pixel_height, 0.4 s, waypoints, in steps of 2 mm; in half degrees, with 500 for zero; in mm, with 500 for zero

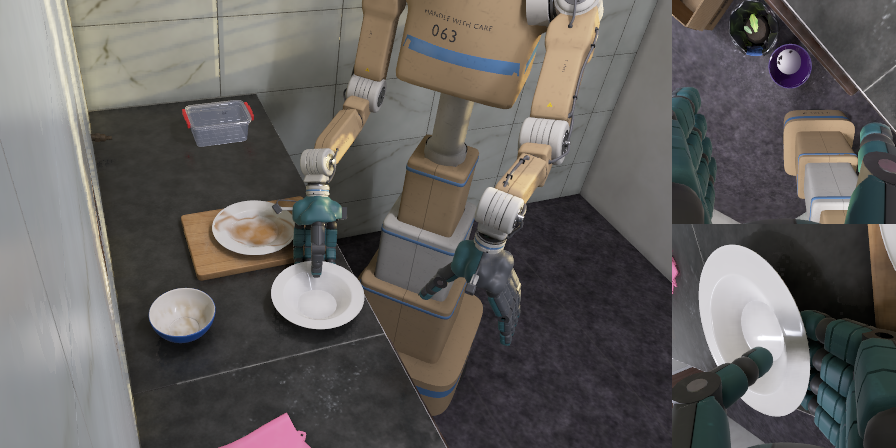R 39 1146 1193, 4 76 -65, -5 65 75, 23, tips 0 -26 180, 43 23 184, 14 23 184, -14 23 184, -43 23 184. L 366 1000 945, 0 100 0, -91 0 42, 156, tips 0 97 180, 43 -93 183, 14 -93 183, -14 -93 183, -43 -93 183. Camera 2018, 5 64 77, 100 -8 0

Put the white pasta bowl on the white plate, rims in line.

R315263439492500500497t500502499i500498500m500498500r500498500l500498500 L468305509500500500500
